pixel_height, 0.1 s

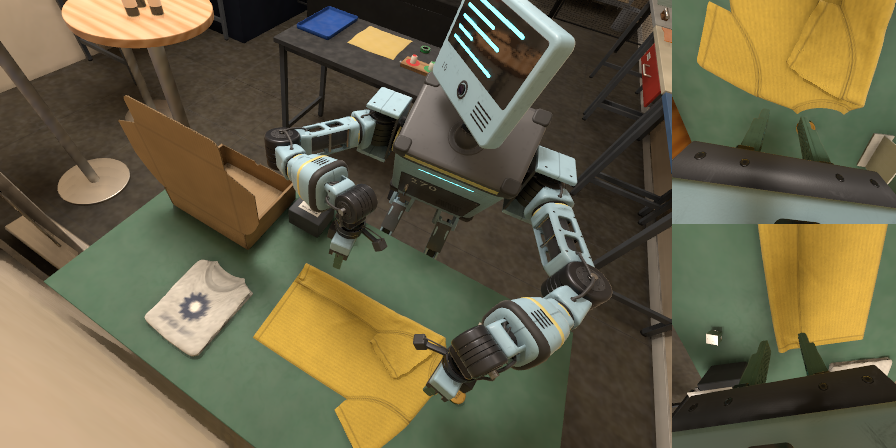R 88 727 415, -4 100 -8, -38 -9 -92, 40. L 305 763 125, -4 100 -8, 67 8 74, 40. Base. Camera 900, 8 81 58, 99 -10 0

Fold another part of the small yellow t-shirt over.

R340256173500500500500 L433381137 B501502498
